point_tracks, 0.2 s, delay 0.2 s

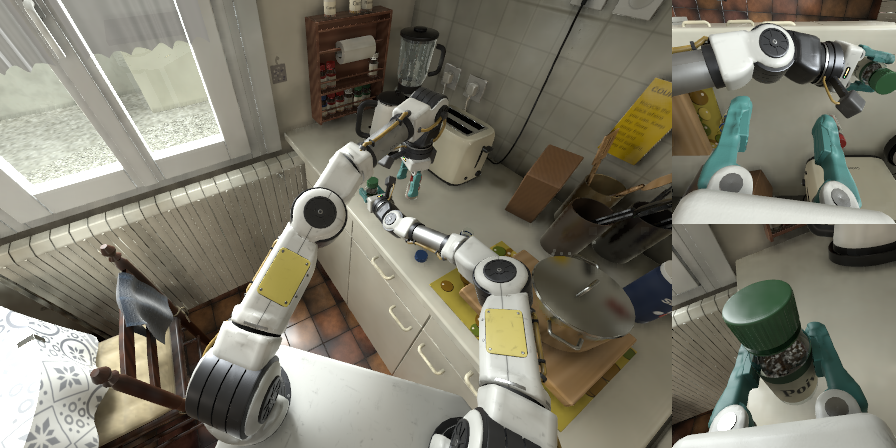R 113 -110 916, -30 -57 76, 95 -23 20, 37. L 179 -103 693, 0 65 76, -25 -74 63, 54. Camera 693, 0 -65 -76
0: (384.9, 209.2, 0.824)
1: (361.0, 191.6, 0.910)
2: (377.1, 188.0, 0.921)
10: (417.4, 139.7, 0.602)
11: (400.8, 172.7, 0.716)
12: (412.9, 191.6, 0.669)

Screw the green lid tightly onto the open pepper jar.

0: (375.6, 201.2, 0.861)
1: (354.4, 185.0, 0.948)
2: (367.6, 182.0, 0.957)
10: (421.0, 140.9, 0.598)
11: (395.3, 179.5, 0.698)
12: (424.7, 187.1, 0.679)
